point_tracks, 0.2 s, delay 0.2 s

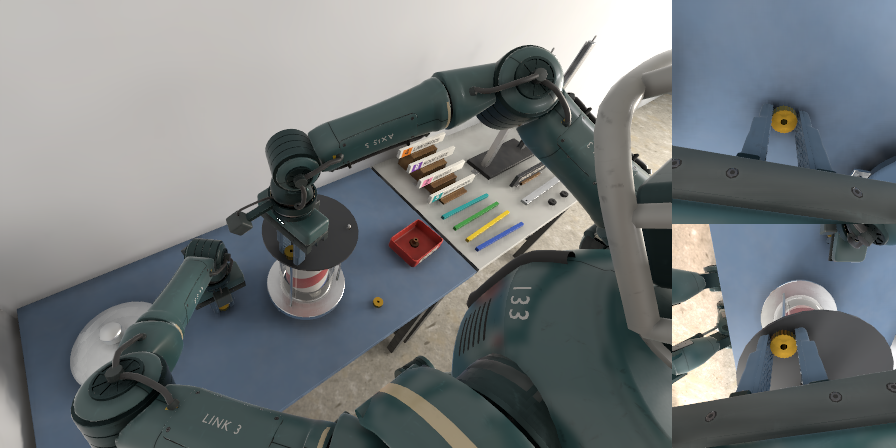R -77 49 583, -11 62 77, -74 -57 36, 25. L -267 190 780, -12 63 77, 82 -38 43, 24. Base. Camera 766, 11 -63 -77
0: (291.6, 205.3, 0.490)
1: (300.1, 258.2, 0.575)
2: (282.5, 243.1, 0.591)
10: (213.4, 278.0, 0.687)
11: (230.9, 298.8, 0.790)
12: (212.8, 307.9, 0.770)
base: (0.000, 0.000, 0.000)

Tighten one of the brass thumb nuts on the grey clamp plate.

0: (291.6, 205.3, 0.490)
1: (303.1, 260.9, 0.572)
2: (279.8, 240.6, 0.593)
10: (213.2, 278.0, 0.687)
11: (229.8, 299.3, 0.789)
12: (213.6, 307.5, 0.771)
